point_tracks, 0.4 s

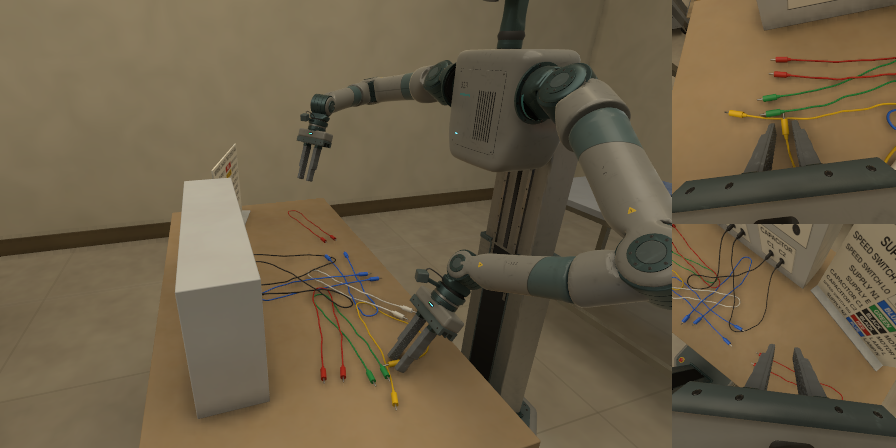R -110 -170 1404, -25 96 12, -75 -27 61, 34. L 140 307 881, -56 81 18, -28 -38 88, 30. Base. Camera 646, 1 -92 -40
0: (312.3, 142.9, 1.389)
1: (309.7, 177.3, 1.388)
2: (299.2, 174.4, 1.421)
10: (429.0, 318.2, 0.860)
11: (392.6, 351.7, 0.903)
12: (401.9, 366.8, 0.860)
base: (0.000, 0.000, 0.000)

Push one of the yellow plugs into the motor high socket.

0: (312.3, 143.0, 1.389)
1: (309.6, 177.3, 1.388)
2: (299.2, 174.4, 1.421)
10: (429.0, 318.8, 0.861)
11: (395.4, 356.5, 0.891)
12: (399.2, 362.6, 0.873)
